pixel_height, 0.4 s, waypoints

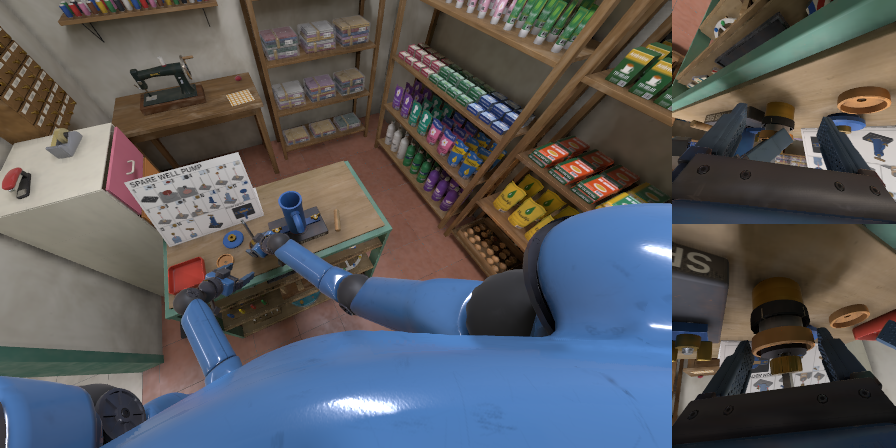R -322 818 416, -60 71 37, -52 0 -85, 78. L -365 822 299, 26 71 66, -93 0 37, 86. Base. Camera 901, 0 85 53, 100 0 0

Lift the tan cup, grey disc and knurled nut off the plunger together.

R256243083500500500474 L239271079 B500500500
